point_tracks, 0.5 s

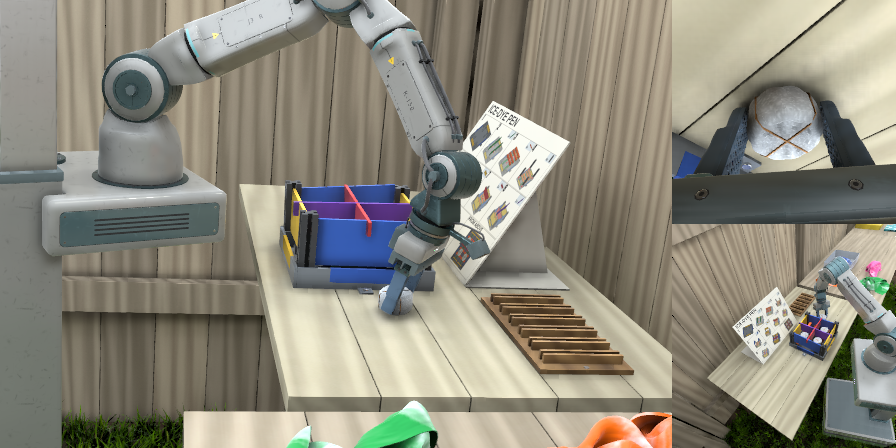R 98 119 1506, -34 86 39, -46 21 -86, 54. Base. Camera 544, 8 -96 -28
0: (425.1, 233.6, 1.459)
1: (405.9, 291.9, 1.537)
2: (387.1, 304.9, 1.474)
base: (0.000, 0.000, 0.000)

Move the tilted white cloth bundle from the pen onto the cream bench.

0: (424.8, 236.0, 1.460)
1: (407.1, 293.3, 1.544)
2: (385.3, 308.5, 1.470)
